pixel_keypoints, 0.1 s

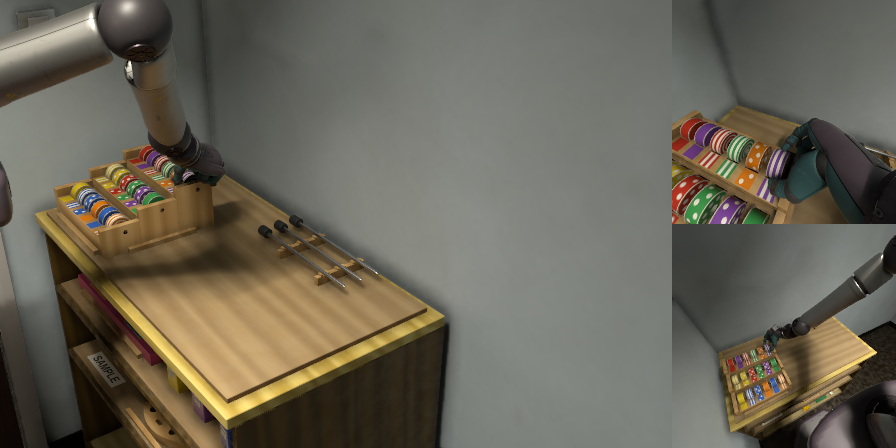R -299 -92 1625, -38 55 75, 74 -31 60, 28, tips 16 16 124, 15 75 125, 7 44 66, -10 41 59, -22 40 54. Base. Camera 784, 0 -89 -46

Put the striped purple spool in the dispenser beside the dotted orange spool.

R370377500344437498367426501t499492500i500508500m500500502r500499501l500500501 B500500500
